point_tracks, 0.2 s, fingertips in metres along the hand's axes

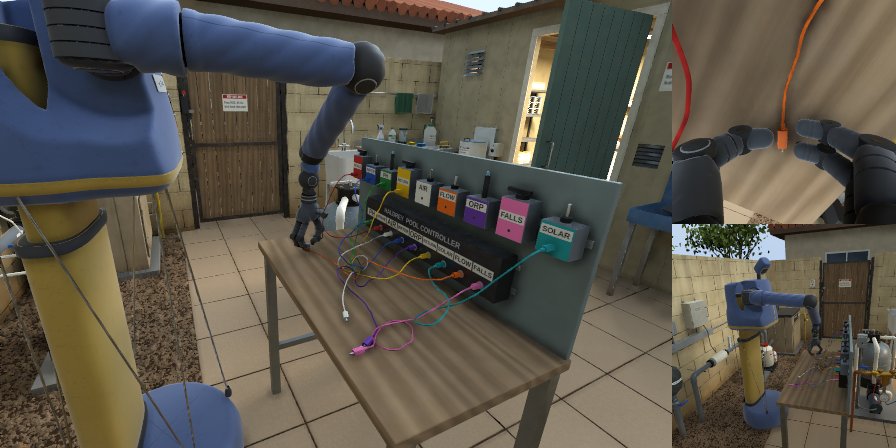R -106 84 1330, -2 94 33, -60 25 -76, 24, tips 0 -24 159, 15 23 160, -15 23 160. Base. Camera 550, 2 -94 -33
0: (307.9, 215.3, 1.290)
1: (311.7, 242.6, 1.347)
2: (304.2, 246.0, 1.314)
3 thumb: (0.000, -0.024, 0.159)
4 index: (0.015, 0.023, 0.160)
5 middle: (-0.015, 0.023, 0.160)
base: (0.000, 0.000, 0.000)

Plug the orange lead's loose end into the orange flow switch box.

0: (307.9, 219.6, 1.299)
1: (310.9, 246.8, 1.353)
2: (304.9, 249.8, 1.324)
3 thumb: (0.000, -0.021, 0.159)
4 index: (0.015, 0.018, 0.160)
5 middle: (-0.015, 0.018, 0.160)
